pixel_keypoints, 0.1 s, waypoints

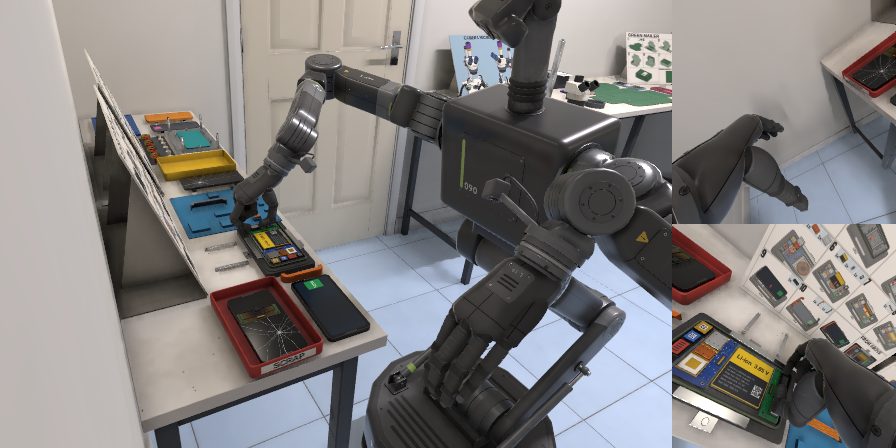R -178 11 1030, -5 88 47, -89 18 -42, 9, tips 18 30 107, 18 63 108, 6 45 63, -10 43 56, -22 42 51. L 156 162 553, -5 87 49, 85 -21 47, 96, tips 15 12 123, 21 -106 124, 4 -106 125, -13 -107 122, -28 -104 102. Base. Camera 1341, 6 -87 -49

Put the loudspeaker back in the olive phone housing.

R416430500426504501411508499t500499500i500502500m500500500r500500500l501500501 L653579501665678501594730501 B500500500
